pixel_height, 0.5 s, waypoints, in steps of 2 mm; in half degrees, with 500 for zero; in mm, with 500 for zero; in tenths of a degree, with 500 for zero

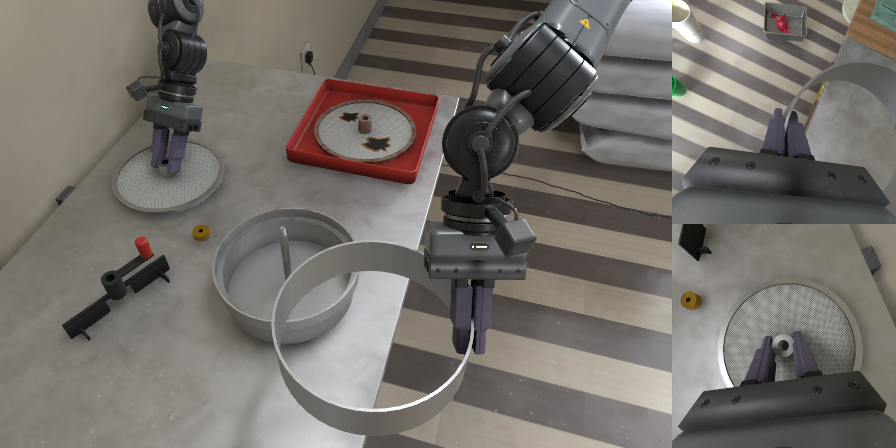R -337 680 799, -24 83 -50, -90 0 43, 27. L 131 514 311, -2 82 -57, -100 0 3, 7. Base. Camera 1575, -2 73 68, 100 2 0

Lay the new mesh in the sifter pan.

R179156480500500500487 L467338531500500501493 B500500500
